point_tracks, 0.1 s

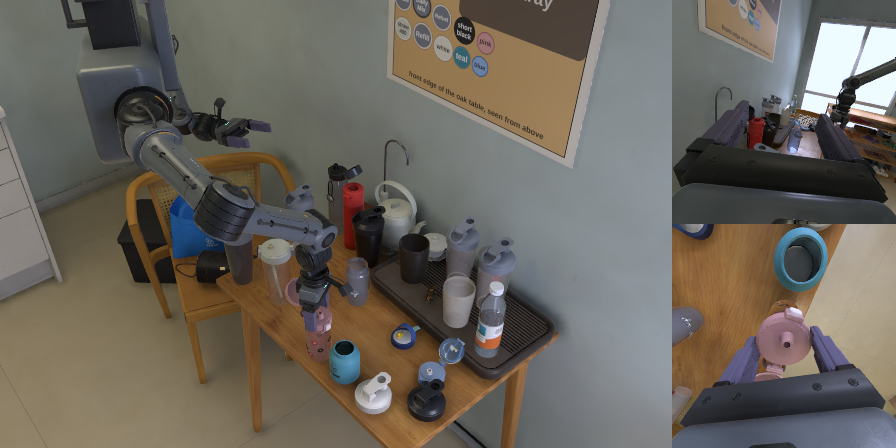R -48 231 1747, 2 78 62, -35 59 -73, 71. L -236 -263 2048, 82 18 -54, -54 53 -65, 94. Base. Camera 1410, -2 -78 -62
0: (314.1, 279.8, 1.672)
1: (322.6, 302.4, 1.780)
2: (309.3, 327.1, 1.714)
10: (225.3, 129.9, 2.113)
11: (243.1, 142.8, 2.011)
12: (266.8, 125.8, 2.085)
base: (0.000, 0.000, 0.000)

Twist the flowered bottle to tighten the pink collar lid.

0: (313.7, 282.5, 1.677)
1: (323.4, 306.9, 1.780)
2: (307.7, 327.6, 1.724)
10: (225.1, 129.7, 2.114)
11: (242.9, 142.7, 2.012)
12: (266.6, 125.6, 2.086)
